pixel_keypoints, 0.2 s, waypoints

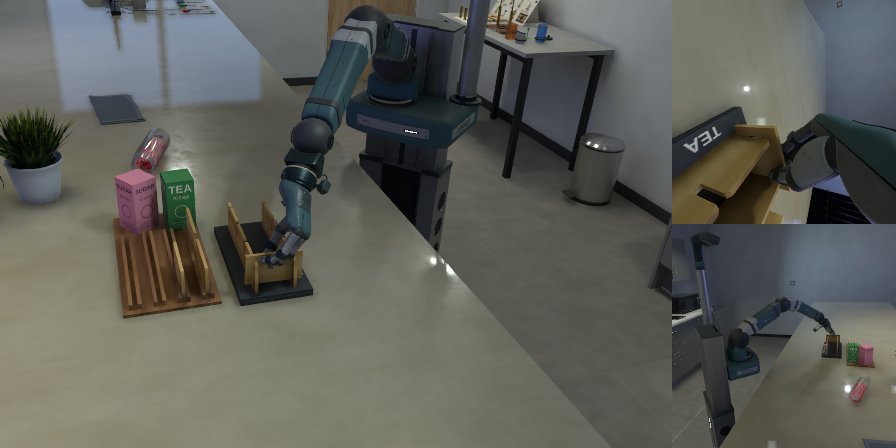R -120 60 1198, -63 76 18, 38 49 -78, 2, tips 15 37 125, 24 55 125, 7 53 125. Base. Camera 1712, 5 -88 -48

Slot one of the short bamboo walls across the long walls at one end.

R474476502431548500434555504t500508497i500497499m499495498 B500500500
